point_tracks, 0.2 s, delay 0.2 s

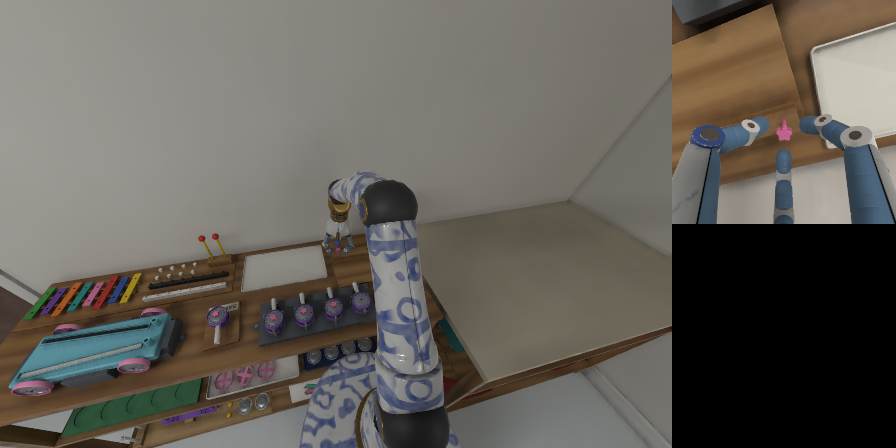R 8 90 852, -2 76 65, -83 -38 41, 38, tips 0 -26 146, 23 14 146, -24 14 146. Base. Camera 1486, 0 -75 -66
0: (338.0, 222.8, 0.774)
1: (343.7, 249.9, 0.840)
2: (331.0, 243.5, 0.864)
3: (0.000, -0.026, 0.146)
4: (0.023, 0.014, 0.146)
5: (-0.024, 0.014, 0.146)
base: (0.000, 0.000, 0.000)

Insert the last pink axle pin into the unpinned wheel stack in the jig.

0: (338.1, 224.1, 0.777)
1: (342.4, 250.3, 0.846)
2: (332.3, 245.2, 0.866)
3: (0.000, -0.020, 0.146)
4: (0.017, 0.011, 0.146)
5: (-0.019, 0.011, 0.146)
